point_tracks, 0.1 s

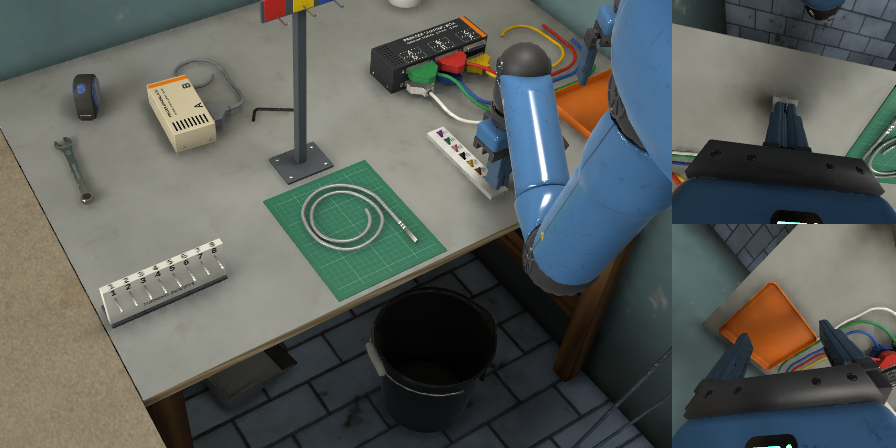R 467 -252 1443, -3 68 73, -100 3 -6, 94. L 267 -77 1414, -3 68 74, -85 37 -37, 4. Base. Camera 1013, 2 -68 -73
0: (632.2, 12.4, 1.355)
1: (645.1, 73.0, 1.446)
2: (579.0, 74.1, 1.439)
10: (509.8, 121.0, 1.325)
11: (490.9, 179.0, 1.409)
12: (502.3, 173.9, 1.418)
base: (0.000, 0.000, 0.000)

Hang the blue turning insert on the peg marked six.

0: (632.3, 12.4, 1.354)
1: (645.2, 73.0, 1.446)
2: (579.1, 74.1, 1.439)
10: (509.0, 110.1, 1.305)
11: (491.5, 169.2, 1.390)
12: (500.8, 164.6, 1.397)
